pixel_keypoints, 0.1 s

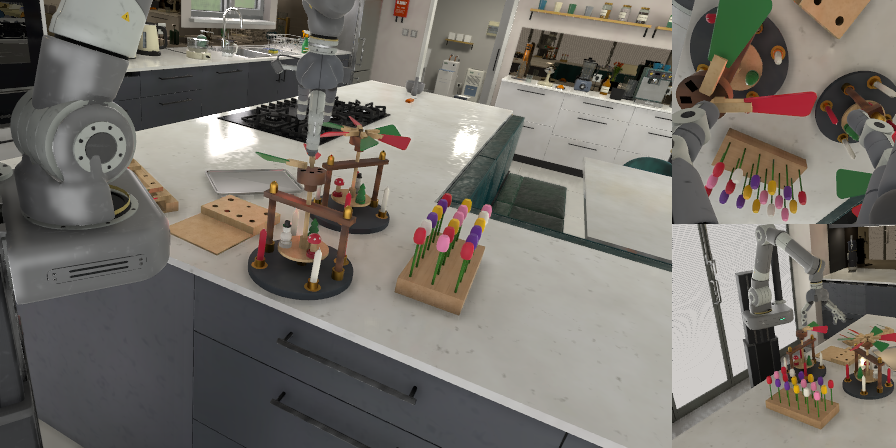R -51 -199 1054, -13 89 45, -3 -45 89, 130, tips 0 -78 176, 30 122 160, 0 76 178, -30 123 158. Base. Camera 569, 14 -89 -43

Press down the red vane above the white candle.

R482282507476379505477350509t500499500i500503497m500500500r500501499 B500500500
